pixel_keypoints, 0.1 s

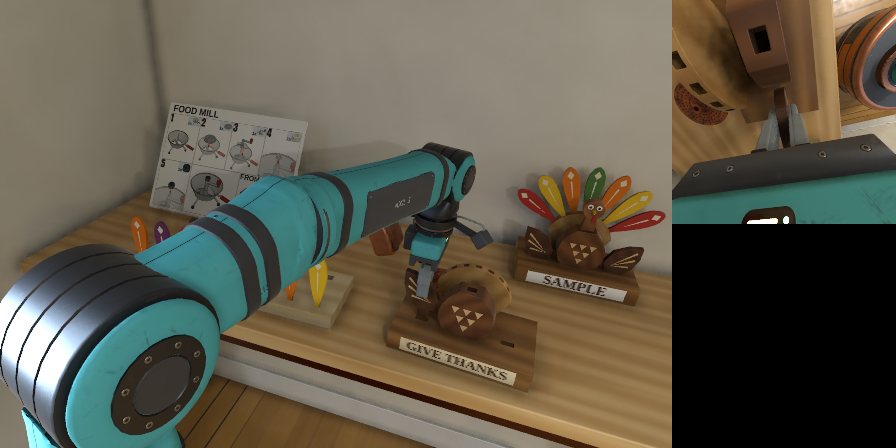R 160 114 843, -4 88 48, -40 42 -81, 13. Camera 606, 4 -88 -48

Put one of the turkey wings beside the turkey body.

R595515507587595500584604513
